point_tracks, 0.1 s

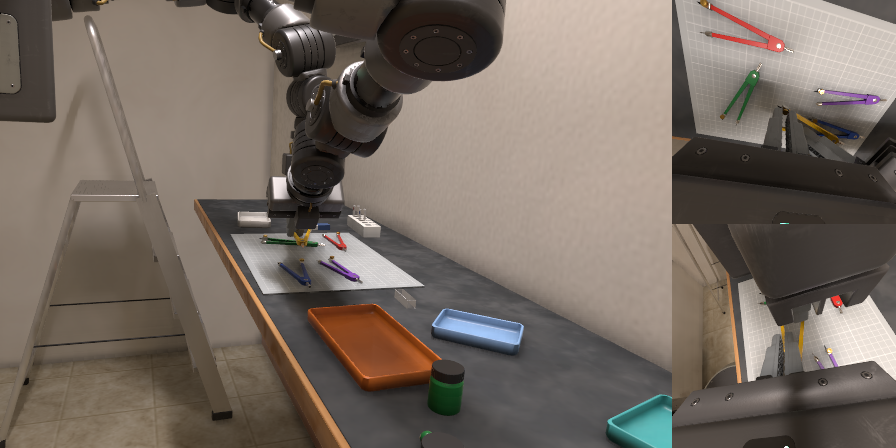R -68 7 887, -22 49 84, 97 1 25, 5. L -52 -8 931, -6 98 20, 31 21 -93, 7. Base. Camera 257, 6 -98 -21
0: (306.7, 188.2, 0.786)
1: (287.0, 227.3, 0.884)
2: (301.6, 227.4, 0.890)
10: (309.3, 149.6, 0.907)
11: (307.6, 219.9, 0.919)
12: (303.6, 216.8, 0.944)
base: (0.000, 0.000, 0.000)

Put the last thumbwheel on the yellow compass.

0: (306.6, 188.0, 0.785)
1: (288.2, 227.2, 0.884)
2: (300.0, 227.2, 0.889)
10: (309.4, 149.2, 0.910)
11: (304.2, 218.7, 0.925)
12: (307.5, 216.7, 0.944)
